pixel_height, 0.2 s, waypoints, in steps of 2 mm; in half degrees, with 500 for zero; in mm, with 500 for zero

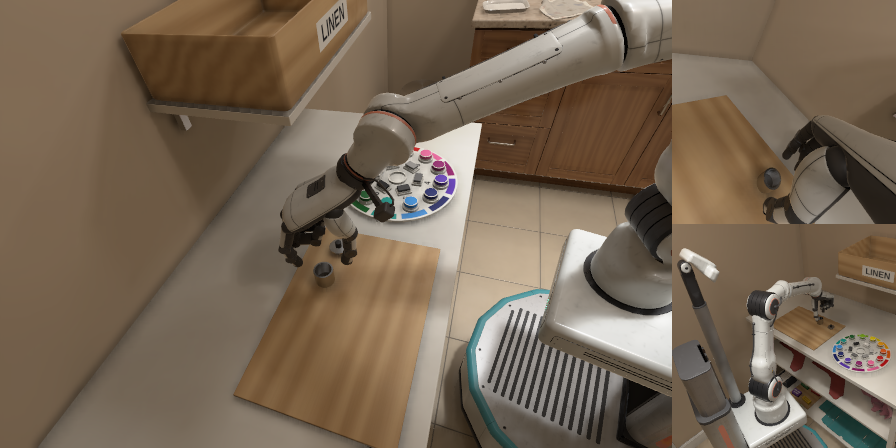R -92 560 445, 0 100 -1, -100 0 2, 48, tips 22 19 177, 22 114 178, 9 62 106, -14 57 94, -30 56 84. Camera 1438, -8 72 69, 99 11 0

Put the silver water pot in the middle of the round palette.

R319260437500501501499t500499500i500500500m500500500r500500500l500500499
